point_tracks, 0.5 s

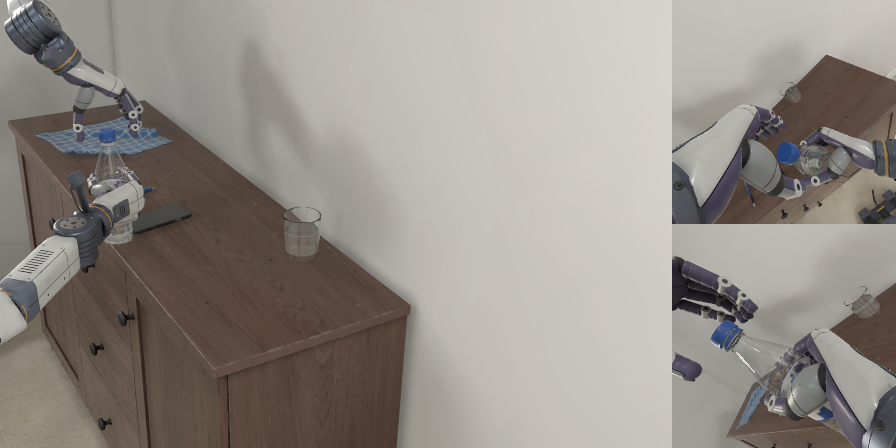R -423 -91 1651, -41 -45 80, 91 -20 36, 29, tips 17 11 123, 21 63 128, 2 48 126, -12 51 121, -27 67 109. L -417 -167 1582, -3 90 44, -93 14 -34, 80, tips 15 1 124, 21 -95 125, 4 -94 125, -13 -95 122, -27 -92 108. Camera 882, 3 -90 -44
0: (126.4, 202.0, 1.555)
1: (99.7, 177.4, 1.642)
2: (125.7, 172.8, 1.660)
3: (0.017, 0.011, 0.123)
4: (0.021, 0.063, 0.128)
5: (0.002, 0.048, 0.126)
6: (-0.012, 0.051, 0.121)
7: (-0.027, 0.067, 0.109)
10: (100.5, 67.1, 1.529)
11: (78.0, 134.1, 1.565)
12: (134.2, 128.5, 1.599)
13: (0.015, 0.001, 0.124)
14: (0.021, -0.095, 0.125)
15: (0.004, -0.094, 0.125)
16: (-0.013, -0.095, 0.122)
17: (-0.027, -0.092, 0.108)

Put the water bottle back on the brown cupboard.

0: (126.3, 201.8, 1.555)
1: (103.6, 176.6, 1.644)
2: (121.7, 173.5, 1.657)
3: (0.021, 0.047, 0.117)
4: (0.019, 0.026, 0.113)
5: (0.004, 0.041, 0.123)
6: (-0.012, 0.050, 0.120)
10: (99.7, 58.0, 1.522)
11: (77.0, 125.5, 1.558)
12: (133.7, 120.1, 1.592)
14: (0.022, -0.094, 0.126)
15: (0.004, -0.095, 0.125)
16: (-0.012, -0.095, 0.122)
17: (-0.028, -0.095, 0.107)
